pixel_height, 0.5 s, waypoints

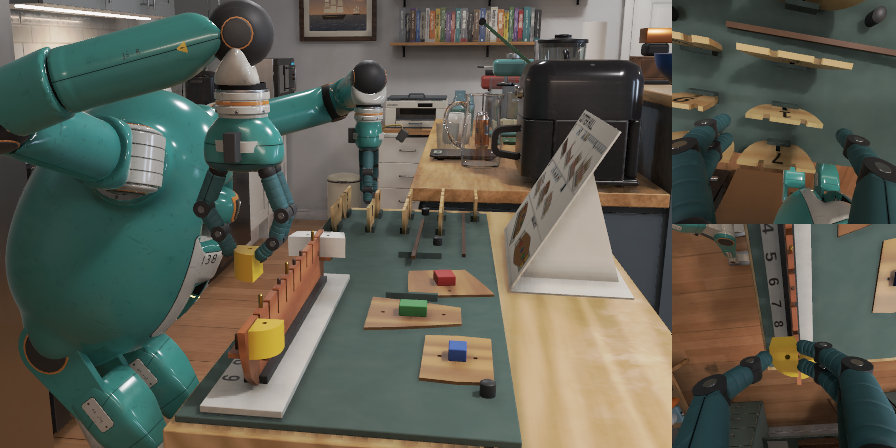R -104 215 816, -1 100 1, 98 1 -21, 25, tips 0 -21 145, 12 21 147, -12 21 146. L 67 288 1537, 0 100 -1, -6 -1 -100, 115, tips 0 67 146, 12 -65 146, -12 -65 147. Base. Camera 384, 0 23 97, 100 0 0

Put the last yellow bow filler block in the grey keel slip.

R225271153499495500485t500508497i500492498m500494498 L367189097t500500500i500500500m500500500 B500500500
